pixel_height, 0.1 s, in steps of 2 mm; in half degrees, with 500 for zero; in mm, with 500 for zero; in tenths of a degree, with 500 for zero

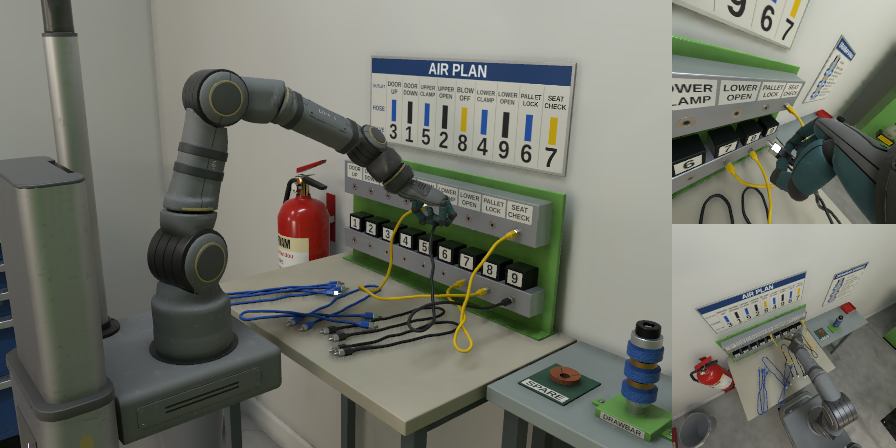R 197 365 1230, 23 93 29, 87 -6 -48, 0, tips 15 33 88, 15 51 91, 5 37 53. Base. Camera 1426, 0 28 96, 100 0 0

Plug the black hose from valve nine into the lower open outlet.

R445227526503534506500t504520485i505478484m500500500 B500500500
